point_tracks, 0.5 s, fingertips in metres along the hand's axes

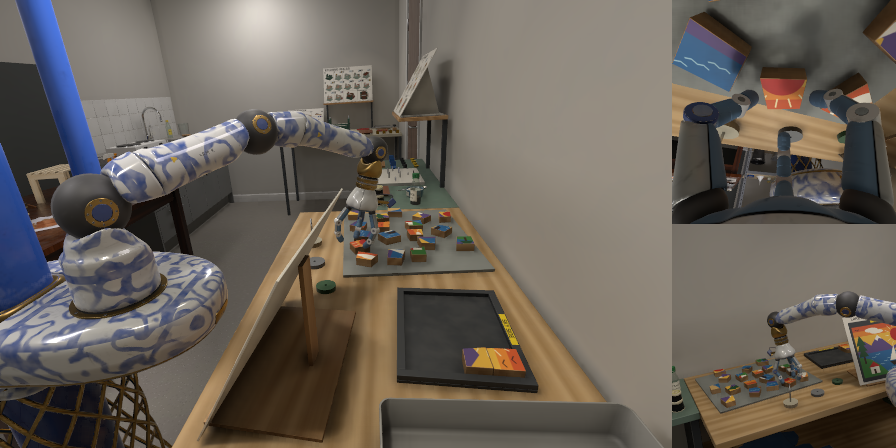R 54 41 1011, -19 94 27, -19 23 -95, 65, tips 0 -41 147, 35 21 147, -35 20 147. Base. Camera 448, -6 -93 -35
0: (362.5, 196.8, 0.979)
1: (355.8, 233.5, 1.052)
2: (351.5, 241.6, 0.970)
3 thumb: (0.000, -0.041, 0.147)
4 index: (0.035, 0.021, 0.147)
5 middle: (-0.035, 0.020, 0.147)
base: (0.000, 0.000, 0.000)

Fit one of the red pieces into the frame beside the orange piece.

0: (362.7, 200.8, 0.983)
1: (355.6, 237.9, 1.047)
2: (352.2, 244.5, 0.983)
3 thumb: (0.000, -0.031, 0.147)
4 index: (0.027, 0.015, 0.147)
5 middle: (-0.027, 0.016, 0.147)
